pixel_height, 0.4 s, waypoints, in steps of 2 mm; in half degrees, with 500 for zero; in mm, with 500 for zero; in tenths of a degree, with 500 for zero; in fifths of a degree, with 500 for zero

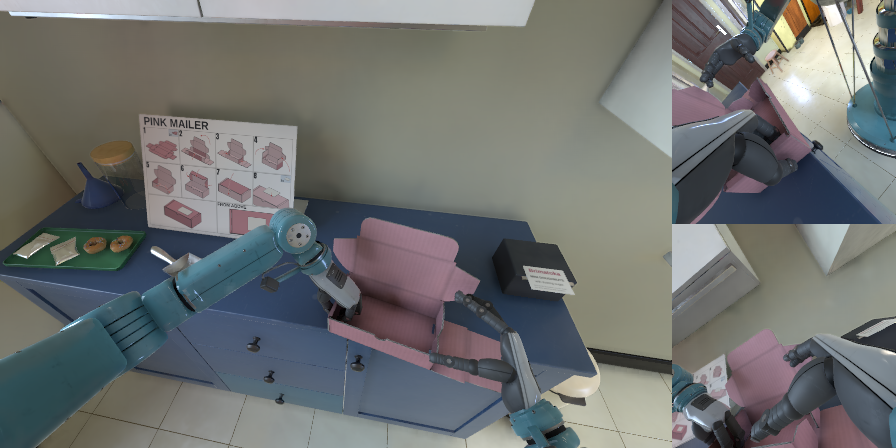R 190 446 216, -81 14 58, 53 -28 80, 96, tips 15 -10 124, 21 103 125, 4 103 125. L 0 543 294, -9 100 3, -93 -10 34, 3, tips 16 -39 123, 22 -57 124, 4 -58 124. Base. Head 10 44. Camera 1361, 0 69 72, 100 0 0

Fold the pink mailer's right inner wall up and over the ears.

R484361446500500500499t500501500i500500500m500500500 L334314407500489501497t504466481i498523489m501511495 B500500500
